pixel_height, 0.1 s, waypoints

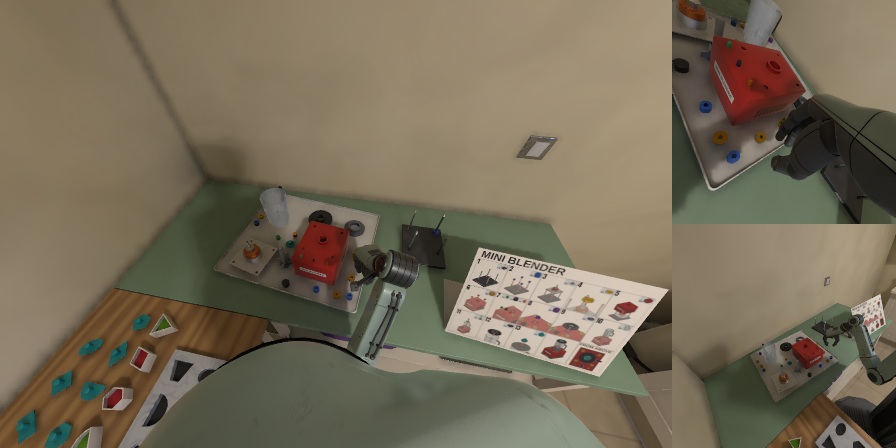R 95 675 359, 3 100 -2, -25 3 97, 26, tips 19 34 149, 31 79 150, 9 79 150, -14 48 79. Base. Head -29 49. Camera 773, 0 76 65, 100 0 0

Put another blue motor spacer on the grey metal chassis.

R352284078499491502499t500500500i499498500m500501500r500501499 B500500500 E501500
